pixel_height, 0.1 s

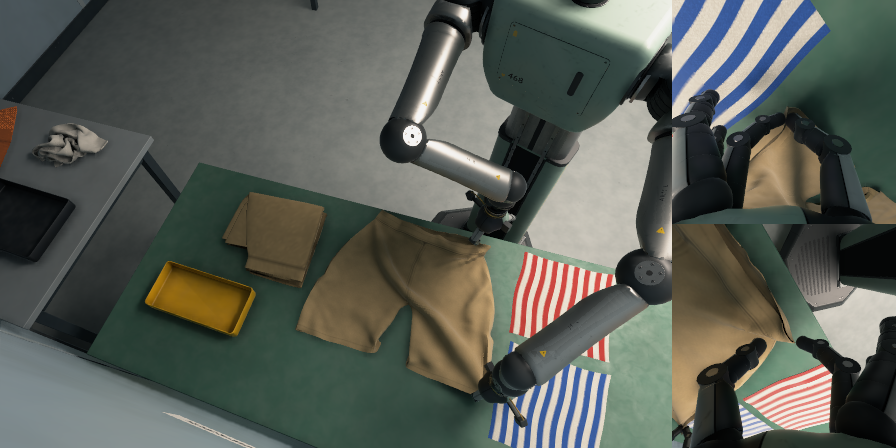R 319 1192 577, -1 100 0, 76 1 65, 34, tips 0 -30 144, 23 101 130, 0 22 145, -23 101 130. L 274 1227 147, 1 100 0, -94 1 -35, 0, tips 0 11 145, 23 -78 145, 0 -5 146, -23 -78 145. Base. Camera 1280, -9 88 47, 100 10 0

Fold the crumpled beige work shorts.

R483235087500486500506t500500500i500502498m500506501r500502498 L488391053t500472484i500500500m500539471r500500500 B500500500
